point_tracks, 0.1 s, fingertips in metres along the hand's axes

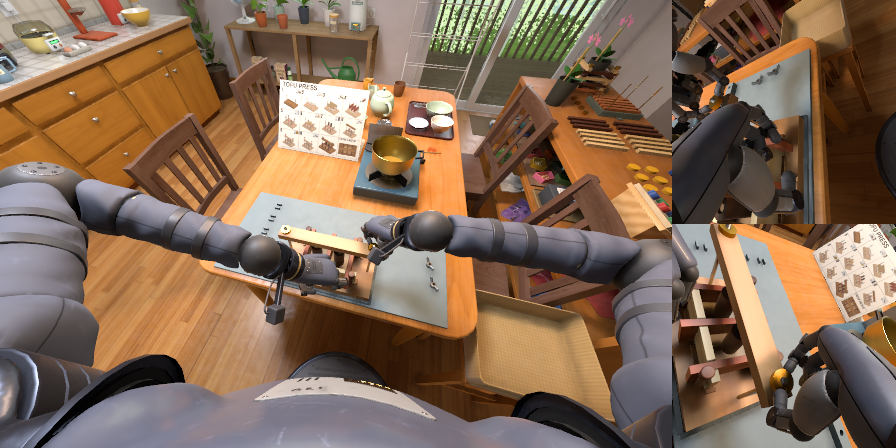R 102 65 602, 0 60 80, -50 -69 52, 12, tips 18 28 107, 17 64 109, 6 45 63, -10 43 56, -22 42 51. L -31 167 562, 0 59 81, -98 15 -11, 22, tips 17 -21 106, 17 -73 108, 6 -44 74, -10 -40 66, -22 -40 59. Base. Camera 702, 0 -59 -81
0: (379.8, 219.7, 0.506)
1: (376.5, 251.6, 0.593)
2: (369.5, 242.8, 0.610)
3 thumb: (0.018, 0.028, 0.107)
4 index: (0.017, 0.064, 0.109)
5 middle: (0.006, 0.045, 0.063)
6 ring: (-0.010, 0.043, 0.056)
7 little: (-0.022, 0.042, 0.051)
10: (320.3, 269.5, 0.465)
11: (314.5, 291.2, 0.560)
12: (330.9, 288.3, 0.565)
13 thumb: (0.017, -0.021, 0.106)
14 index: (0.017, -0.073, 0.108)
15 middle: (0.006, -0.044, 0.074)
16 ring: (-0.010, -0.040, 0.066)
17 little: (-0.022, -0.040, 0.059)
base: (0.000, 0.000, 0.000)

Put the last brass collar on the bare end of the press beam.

0: (379.5, 221.0, 0.510)
1: (374.9, 250.8, 0.601)
2: (370.5, 245.3, 0.611)
3 thumb: (0.017, 0.033, 0.104)
4 index: (0.019, 0.055, 0.105)
6 ring: (-0.010, 0.042, 0.056)
10: (320.2, 269.6, 0.465)
11: (314.4, 291.3, 0.560)
12: (330.9, 288.3, 0.564)
13 thumb: (0.017, -0.022, 0.106)
14 index: (0.016, -0.073, 0.107)
15 middle: (0.006, -0.043, 0.074)
17 little: (-0.021, -0.040, 0.059)
